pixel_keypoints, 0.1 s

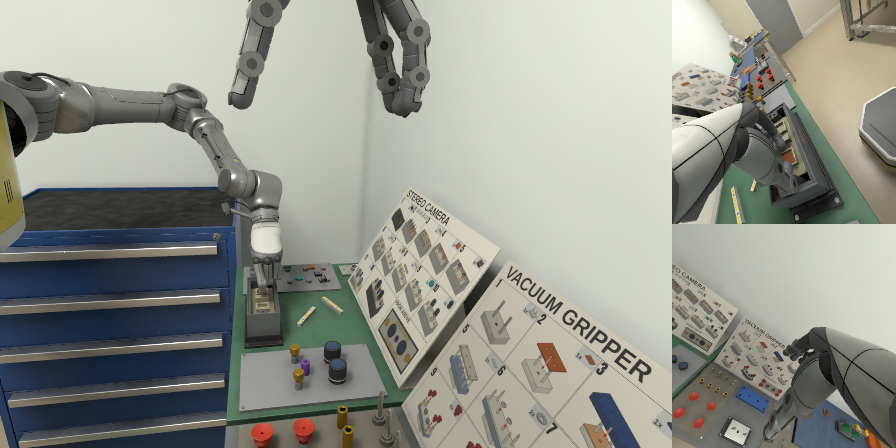R -11 -101 325, -4 95 32, 98 -2 19, 104, tips 9 -10 133, 25 112 135, 7 113 135, -11 113 131. L -167 146 949, -3 95 32, -26 -32 91, 13, tips 16 -30 121, 18 -71 124, 7 -48 68, -11 -46 61. Base. Camera 509, 4 -95 -32

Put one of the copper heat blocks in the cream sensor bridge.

R491092502404300501561309501 L424516501425584504426596497t500502501i500500500m500500500r500500501 B500500500
